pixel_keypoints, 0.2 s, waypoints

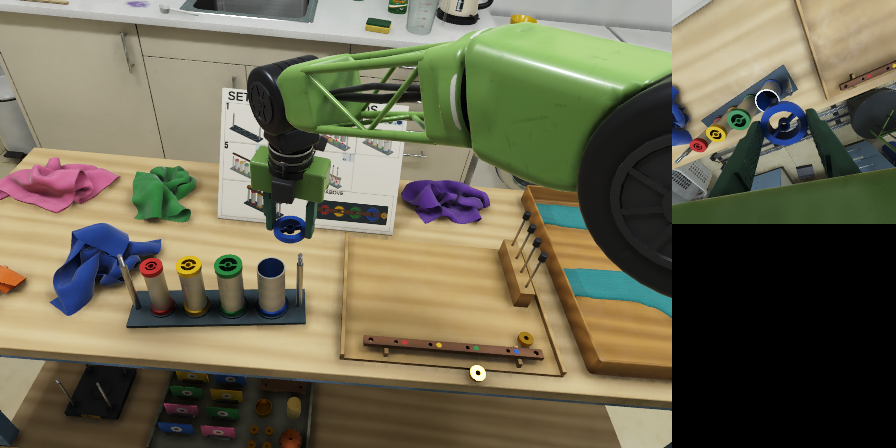R -76 8 760, -7 73 68, 97 20 -12, 55. Base. Camera 760, 8 -73 -68

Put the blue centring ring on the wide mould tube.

R441425514425501516459519509
